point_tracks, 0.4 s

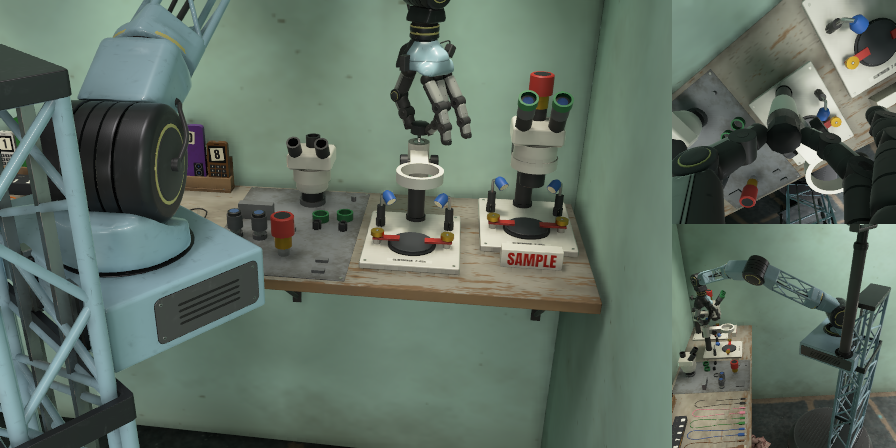R 178 -214 1582, 0 90 43, 69 31 -66, 33, tips 0 -29 175, 30 97 176, 0 27 178, -30 94 176. Base. Camera 717, -1 -90 -43
0: (422.0, 65.0, 1.531)
1: (410.0, 118.8, 1.600)
2: (429.1, 124.3, 1.565)
3: (0.000, -0.029, 0.175)
4: (0.030, 0.097, 0.176)
5: (0.000, 0.027, 0.178)
6: (-0.030, 0.094, 0.176)
base: (0.000, 0.000, 0.000)

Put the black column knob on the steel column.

0: (421.5, 68.7, 1.535)
1: (412.3, 122.9, 1.599)
2: (425.9, 126.9, 1.574)
3: (0.000, -0.016, 0.172)
5: (0.000, 0.006, 0.171)
